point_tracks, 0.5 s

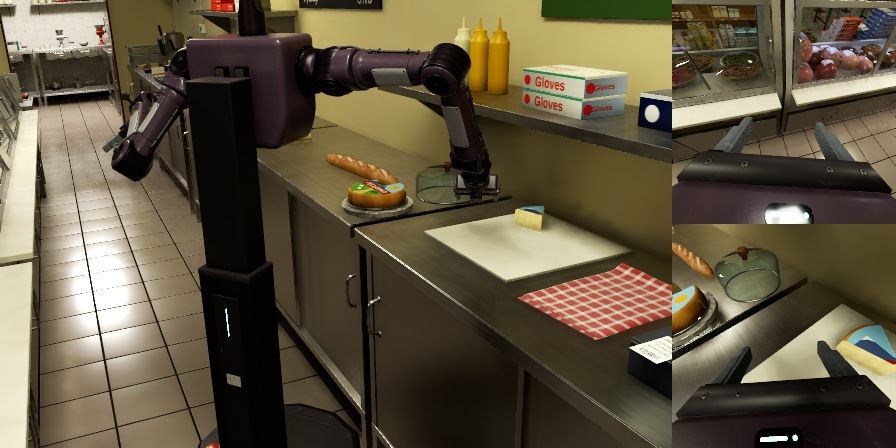R 407 -80 1951, 21 29 94, 97 3 -23, 95. L -721 -255 2169, -79 59 15, -6 -33 94, 89. Base. Camera 688, -5 -94 -33
0: (475.6, 180.8, 1.839)
1: (456.1, 194.7, 1.964)
2: (496.6, 195.5, 1.938)
10: (138.2, 120.7, 2.151)
11: (114.4, 140.0, 2.221)
12: (105.7, 147.4, 2.118)
base: (0.000, 0.000, 0.000)

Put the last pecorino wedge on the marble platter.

0: (513.0, 190.4, 1.789)
1: (495.7, 201.2, 1.919)
2: (537.6, 203.9, 1.879)
10: (138.2, 120.7, 2.150)
11: (114.4, 140.0, 2.220)
12: (105.7, 147.3, 2.117)
